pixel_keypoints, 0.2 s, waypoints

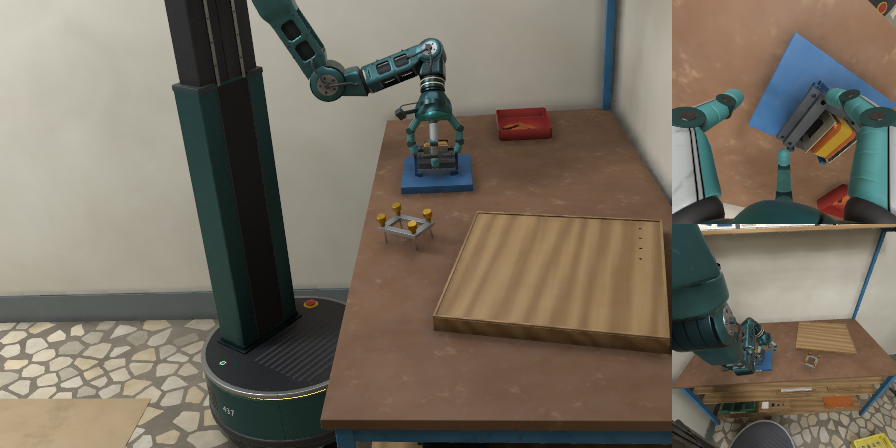R 250 -179 1940, 10 90 42, 13 -43 89, 106, tips 0 -61 153, 53 31 152, -53 31 153. Base. Camera 774, -10 -90 -42

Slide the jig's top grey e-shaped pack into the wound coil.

R595323493597403502597377492t500512500i491495500m508495500 B500500500
